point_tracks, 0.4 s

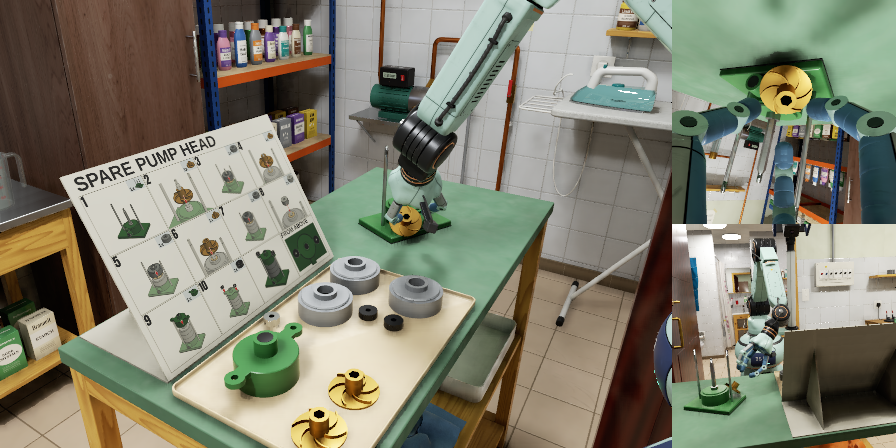R 145 -35 1041, 4 36 93, -96 -26 14, 45, tips 0 -31 147, 26 15 146, -26 15 146. Base. Camera 1296, 1 -91 -42
0: (415.1, 178.3, 0.930)
1: (425.2, 209.5, 1.037)
2: (392.9, 201.2, 1.046)
3: (0.000, -0.031, 0.147)
4: (0.026, 0.015, 0.146)
5: (-0.026, 0.015, 0.146)
base: (0.000, 0.000, 0.000)

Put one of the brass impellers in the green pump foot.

0: (414.5, 181.3, 0.941)
1: (423.9, 211.7, 1.048)
2: (393.3, 203.8, 1.057)
3: (0.000, -0.028, 0.147)
4: (0.024, 0.014, 0.146)
5: (-0.024, 0.014, 0.146)
